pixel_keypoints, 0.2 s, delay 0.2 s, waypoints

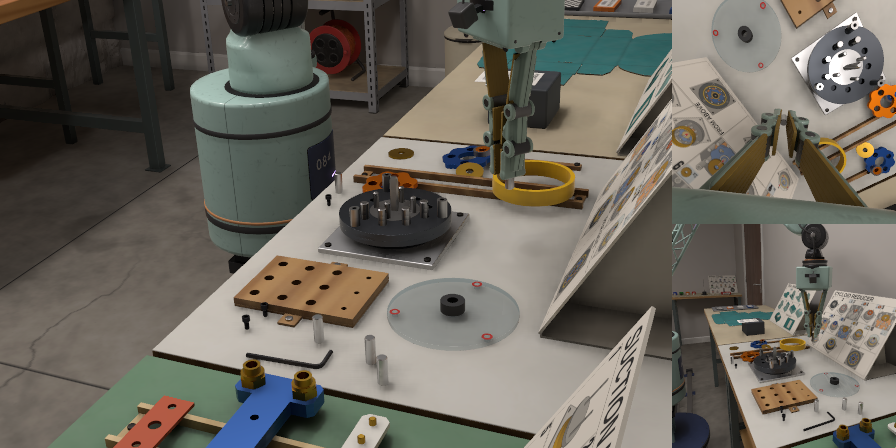R 225 -86 1202, 7 90 42, -41 -36 84, 10. Base. Camera 1413, -6 -90 -43

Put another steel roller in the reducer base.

R627171485631312489624306483 B500499500
